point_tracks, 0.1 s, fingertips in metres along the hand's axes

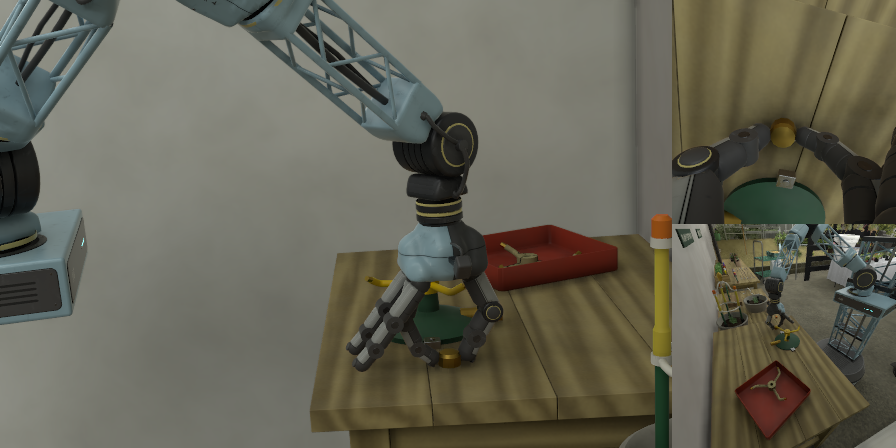R 149 166 1240, 9 97 23, -99 11 -10, 25, tips 0 -26 175, 30 120 161, 0 22 177, -30 120 161. Camera 466, -8 -97 -22
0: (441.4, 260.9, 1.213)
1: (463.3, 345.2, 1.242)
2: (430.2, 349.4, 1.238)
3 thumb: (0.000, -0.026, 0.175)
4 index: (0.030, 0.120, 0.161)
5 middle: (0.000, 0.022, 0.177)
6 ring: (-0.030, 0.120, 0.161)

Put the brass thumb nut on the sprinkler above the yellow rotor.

0: (441.1, 257.5, 1.211)
1: (456.8, 342.8, 1.240)
2: (435.6, 345.4, 1.237)
3 thumb: (0.000, -0.011, 0.171)
4 index: (0.030, 0.112, 0.167)
5 middle: (0.000, 0.002, 0.170)
6 ring: (-0.030, 0.112, 0.167)
